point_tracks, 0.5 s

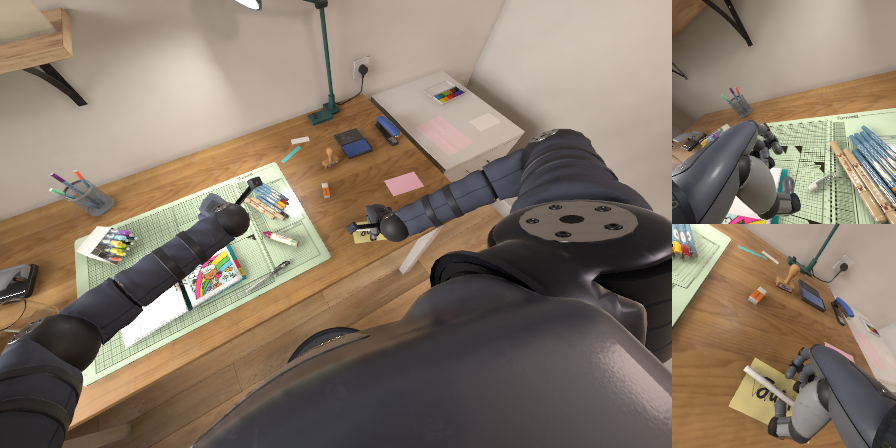R 111 13 819, -4 49 87, -10 -87 49, 19, tips 17 23 107, 17 70 107, 6 43 74, -10 40 66, -21 39 59. L -313 -35 733, -5 20 98, 86 51 -6, 20, tips 17 -22 107, 17 -71 108, 6 -44 74, -10 -40 66, -22 -39 60. Camera 1486, 0 -49 -87
0: (375.4, 206.9, 0.715)
1: (369.9, 232.3, 0.809)
2: (368.0, 221.9, 0.828)
3: (0.017, 0.023, 0.107)
4: (0.017, 0.070, 0.107)
5: (0.006, 0.043, 0.074)
6: (-0.010, 0.040, 0.066)
7: (-0.021, 0.039, 0.059)
10: (210.2, 199.1, 0.615)
11: (234.0, 214.6, 0.731)
12: (222.6, 207.6, 0.734)
13: (0.017, -0.022, 0.107)
14: (0.017, -0.071, 0.108)
15: (0.006, -0.044, 0.074)
16: (-0.010, -0.040, 0.066)
17: (-0.022, -0.039, 0.060)

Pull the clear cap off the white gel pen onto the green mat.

0: (392.4, 208.6, 0.617)
1: (381.6, 229.1, 0.726)
2: (379.7, 216.4, 0.737)
3: (0.017, 0.022, 0.106)
5: (0.006, 0.043, 0.073)
10: (210.2, 199.2, 0.615)
11: (233.9, 214.6, 0.731)
12: (222.6, 207.7, 0.734)
14: (0.017, -0.072, 0.108)
17: (-0.022, -0.039, 0.059)
